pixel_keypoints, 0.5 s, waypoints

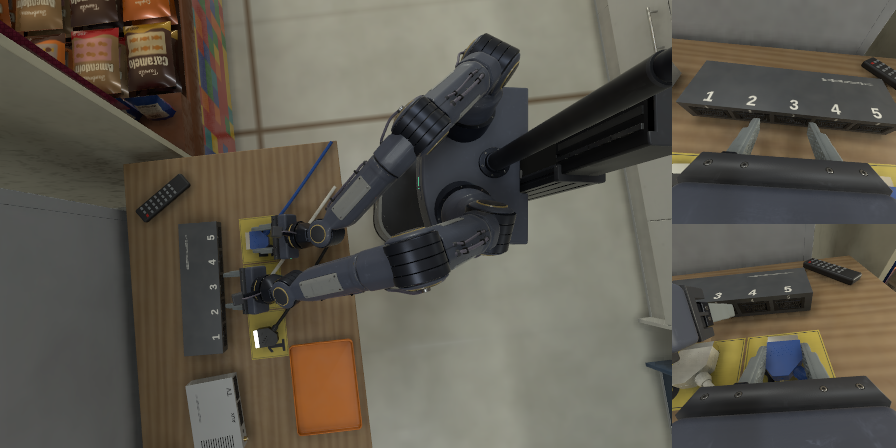R -211 43 936, -85 10 52, -8 -99 7, 47. L -275 172 904, -79 13 59, -10 -99 8, 68. Camera 954, 0 -7 -100

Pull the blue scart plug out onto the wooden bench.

R457515500423546499421497501 L425595500393571500395621500
